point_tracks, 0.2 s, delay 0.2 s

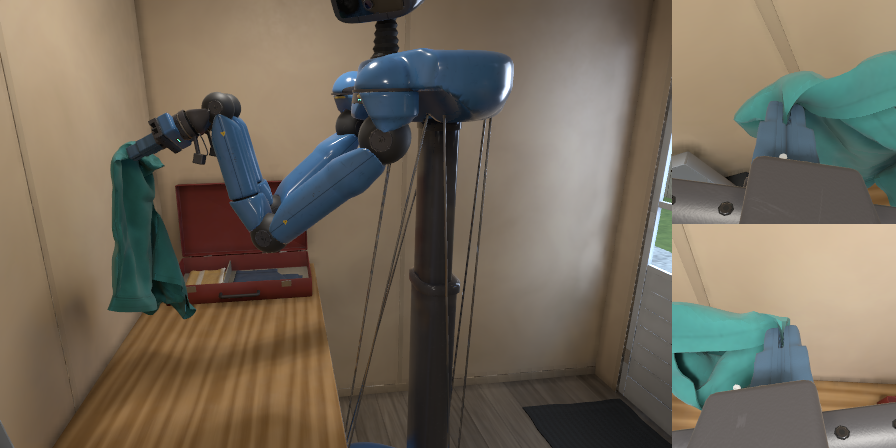R -492 -210 1195, -89 46 3, -22 -48 85, 2. L -474 -168 1038, -89 46 2, 13 22 97, 4. Base. Camera 785, -2 -96 -27
0: (192.5, 124.9, 1.191)
1: (153.2, 147.0, 1.186)
2: (154.3, 144.3, 1.204)
10: (178.5, 128.1, 1.036)
11: (136.6, 153.7, 1.050)
12: (130.7, 149.9, 1.026)
base: (0.000, 0.000, 0.000)

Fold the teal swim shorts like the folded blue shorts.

0: (188.7, 118.8, 1.188)
1: (148.6, 139.7, 1.182)
2: (149.6, 137.3, 1.199)
10: (174.8, 121.1, 1.033)
11: (131.5, 145.2, 1.044)
12: (126.6, 141.9, 1.025)
